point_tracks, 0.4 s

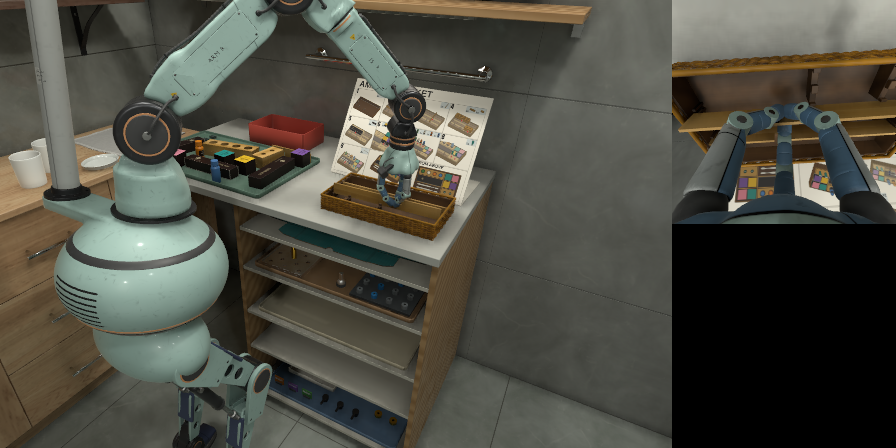R 149 -59 1140, -4 84 54, -46 -49 74, 1, tips 0 -6 146, 6 3 146, -10 6 147. Base. Camera 1390, 2 -87 -50
0: (399.1, 156.3, 1.075)
1: (396.0, 201.7, 1.132)
2: (391.5, 198.0, 1.147)
3: (0.000, -0.006, 0.146)
4: (0.006, 0.003, 0.146)
5: (-0.010, 0.006, 0.147)
base: (0.000, 0.000, 0.000)

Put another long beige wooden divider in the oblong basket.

0: (399.2, 157.5, 1.076)
1: (396.1, 202.8, 1.134)
2: (391.7, 199.2, 1.148)
3: (0.000, 0.003, 0.141)
4: (-0.005, -0.003, 0.139)
5: (0.002, -0.002, 0.139)
